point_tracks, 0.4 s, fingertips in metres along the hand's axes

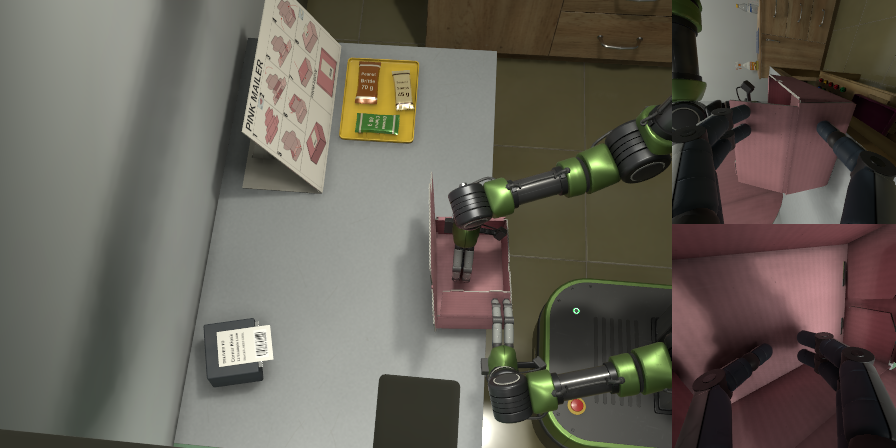R 277 100 1927, 0 80 61, -15 60 -79, 26, tips 0 -21 144, 12 23 147, -12 22 147. L 337 194 1810, 6 -77 64, 4 64 77, 73, tips 0 46 145, 12 -44 146, -12 -44 146. Base. Camera 1831, -6 -42 -91
0: (465.4, 225.0, 1.854)
1: (460.7, 261.4, 1.945)
2: (459.9, 274.9, 1.909)
3 thumb: (0.000, -0.021, 0.144)
4 index: (0.012, 0.023, 0.147)
5 middle: (-0.012, 0.022, 0.147)
10: (501.5, 367.4, 1.733)
11: (495.4, 329.0, 1.845)
12: (500.0, 304.1, 1.774)
13 thumb: (0.000, 0.046, 0.145)
14 index: (0.012, -0.044, 0.146)
15 middle: (-0.012, -0.044, 0.146)
base: (0.000, 0.000, 0.000)

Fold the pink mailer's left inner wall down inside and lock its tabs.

0: (465.8, 226.4, 1.867)
1: (462.1, 257.8, 1.971)
2: (460.6, 281.2, 1.908)
3 thumb: (0.000, -0.056, 0.146)
4 index: (0.012, 0.022, 0.147)
5 middle: (-0.012, 0.023, 0.146)
10: (499.4, 346.1, 1.719)
11: (492.4, 328.3, 1.846)
12: (495.3, 292.0, 1.800)
14 index: (0.012, -0.043, 0.147)
